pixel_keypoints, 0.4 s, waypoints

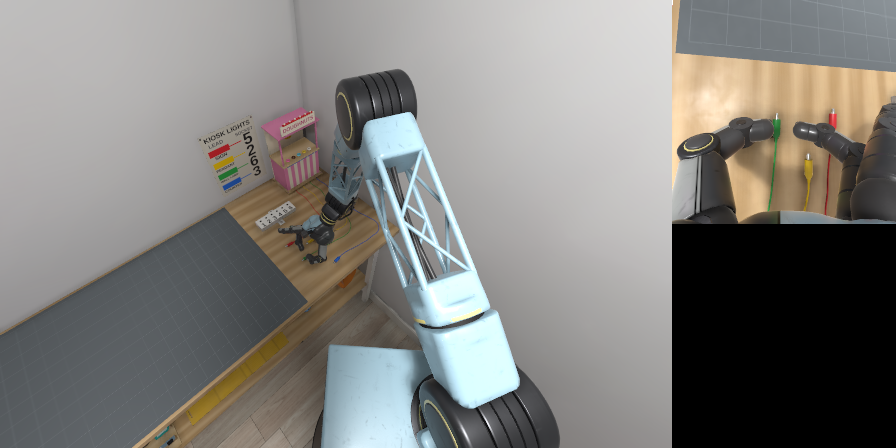R -119 111 1093, -49 69 52, -62 -70 34, 22, tips 0 -24 158, 30 122 160, 0 21 159, -30 122 160. Camera 968, 0 -60 -80

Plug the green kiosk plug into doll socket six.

R483514508473554506465538509t500500499i500504496m500500500r500504496
